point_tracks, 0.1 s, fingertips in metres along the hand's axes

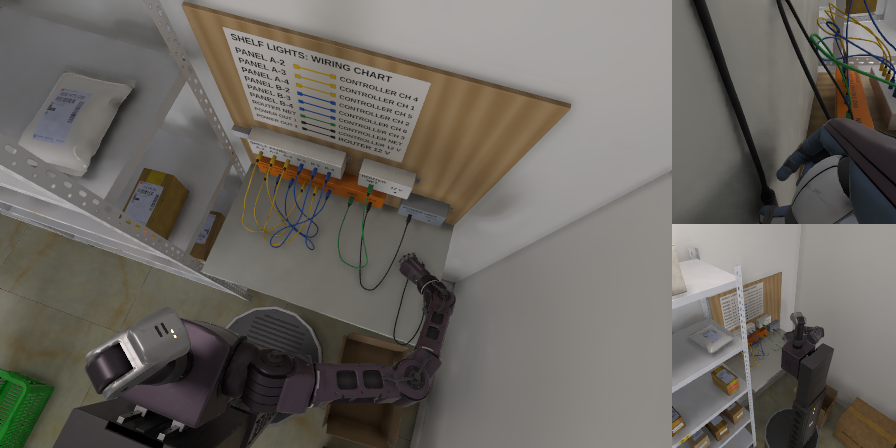R 241 118 1140, 23 -40 89, -91 -42 5, 15, tips 11 20 105, 12 58 105, 5 37 62, -8 35 52, -18 34 48. Base. Camera 1977, 1 -33 -94
0: (408.1, 279.8, 1.034)
1: (414.9, 261.8, 1.140)
2: (405.0, 257.3, 1.141)
3 thumb: (0.011, 0.020, 0.105)
4 index: (0.012, 0.058, 0.105)
5 middle: (0.005, 0.037, 0.062)
6 ring: (-0.008, 0.035, 0.052)
7 little: (-0.018, 0.034, 0.048)
base: (0.000, 0.000, 0.000)

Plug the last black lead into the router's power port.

0: (408.6, 279.4, 1.028)
1: (415.1, 261.2, 1.134)
2: (405.6, 256.9, 1.135)
3 thumb: (0.012, 0.021, 0.105)
4 index: (0.012, 0.057, 0.105)
6 ring: (-0.008, 0.035, 0.054)
7 little: (-0.018, 0.034, 0.049)
